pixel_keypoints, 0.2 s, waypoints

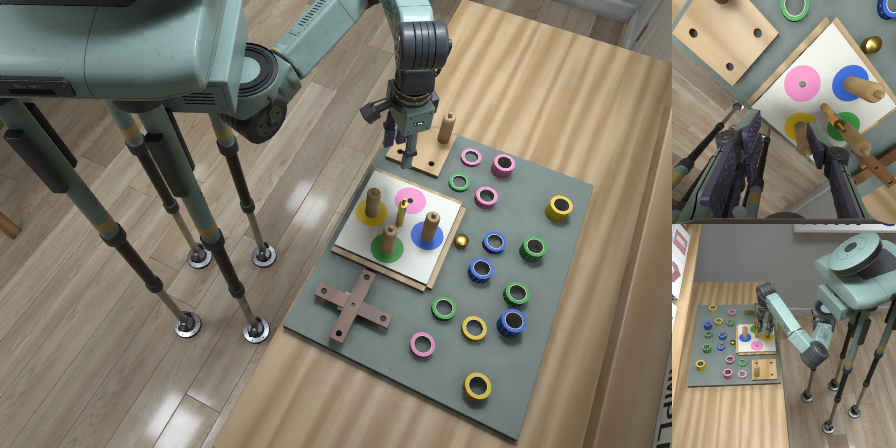R 122 -141 962, -1 49 87, 31 83 -46, 46. Base. Camera 1819, 0 -48 -88

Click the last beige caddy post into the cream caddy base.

R607275549588325544602361545 B500500500
